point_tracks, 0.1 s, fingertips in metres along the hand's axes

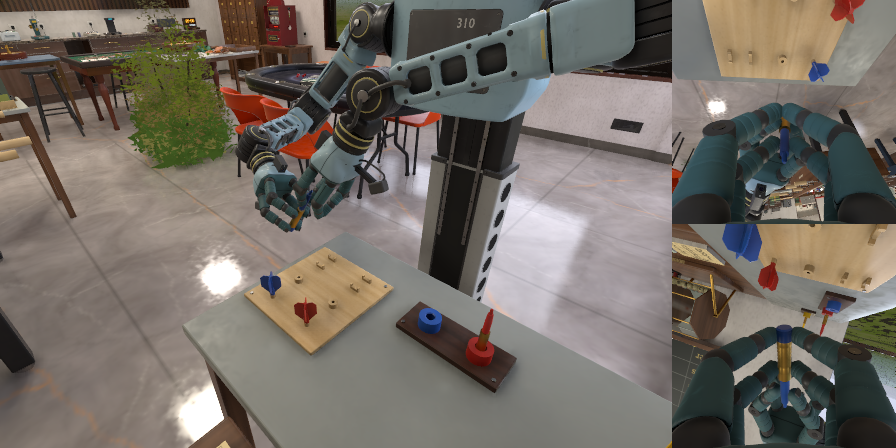R -79 -10 664, 46 73 -50, 78 -6 63, 8, tips 19 -11 131, 19 12 130, -19 13 130, -19 -11 131. L -37 -34 623, -43 67 61, -59 31 -75, 0, tips 19 5 130, 19 -8 130, -19 -10 132, -19 12 131. Base. Camera 487, -2 -85 -53
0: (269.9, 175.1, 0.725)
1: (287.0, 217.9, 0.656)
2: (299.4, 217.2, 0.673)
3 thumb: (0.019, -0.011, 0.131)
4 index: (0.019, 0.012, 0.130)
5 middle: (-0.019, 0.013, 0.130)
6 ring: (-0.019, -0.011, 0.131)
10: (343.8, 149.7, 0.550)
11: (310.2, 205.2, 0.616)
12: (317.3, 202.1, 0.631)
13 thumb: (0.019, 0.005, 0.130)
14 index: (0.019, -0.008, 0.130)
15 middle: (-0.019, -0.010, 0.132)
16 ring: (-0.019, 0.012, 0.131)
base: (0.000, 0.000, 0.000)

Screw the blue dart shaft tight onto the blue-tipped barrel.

0: (270.0, 175.0, 0.725)
1: (288.8, 217.7, 0.658)
2: (297.9, 217.2, 0.671)
3 thumb: (0.019, 0.003, 0.125)
4 index: (0.019, -0.012, 0.117)
5 middle: (-0.019, -0.012, 0.116)
6 ring: (-0.019, 0.013, 0.117)
10: (338.1, 149.1, 0.543)
11: (303.6, 203.3, 0.611)
12: (314.0, 205.0, 0.621)
13 thumb: (0.019, 0.003, 0.129)
14 index: (0.019, -0.005, 0.129)
15 middle: (-0.019, -0.003, 0.129)
16 ring: (-0.019, 0.007, 0.129)
